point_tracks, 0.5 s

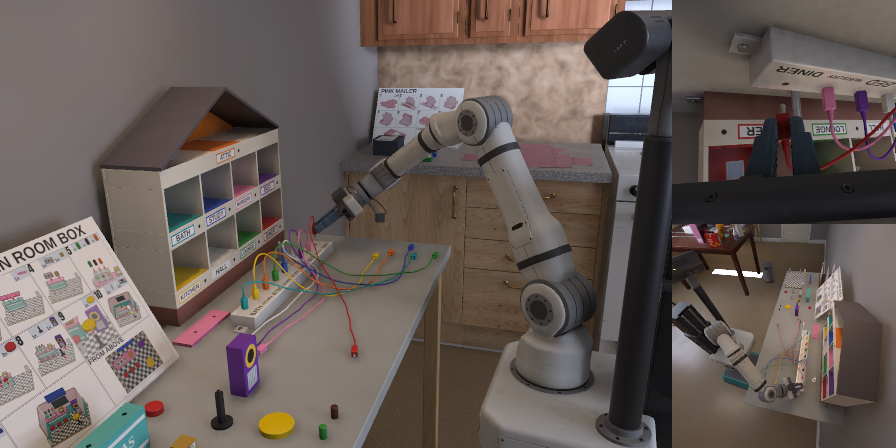R -46 7 1565, -79 62 4, 18 29 -94, 11. Base. Camera 562, -3 -95 -31
0: (353.2, 197.7, 1.560)
1: (316.9, 224.0, 1.579)
2: (318.6, 227.4, 1.550)
base: (0.000, 0.000, 0.000)

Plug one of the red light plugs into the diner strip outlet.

0: (353.4, 198.9, 1.558)
1: (317.3, 225.9, 1.573)
2: (318.4, 228.1, 1.554)
